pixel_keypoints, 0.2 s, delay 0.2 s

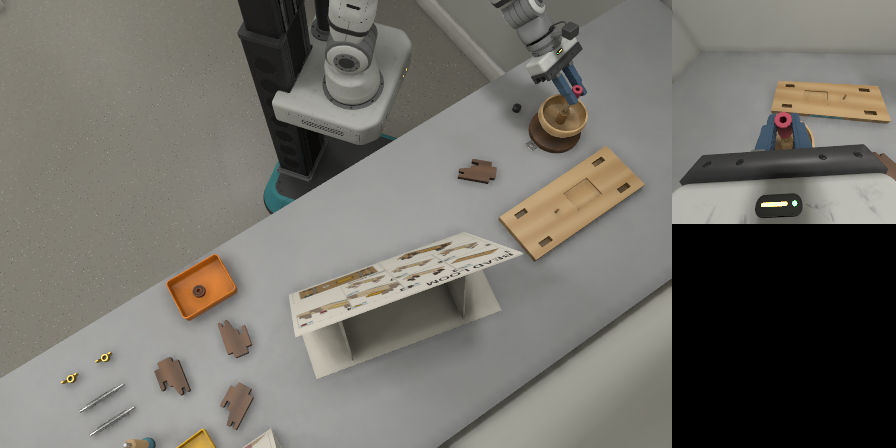R 520 -280 1231, 61 75 28, -71 66 -23, 20. Camera 2078, -6 -38 -93

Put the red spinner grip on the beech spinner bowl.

R704255529734317526728326530
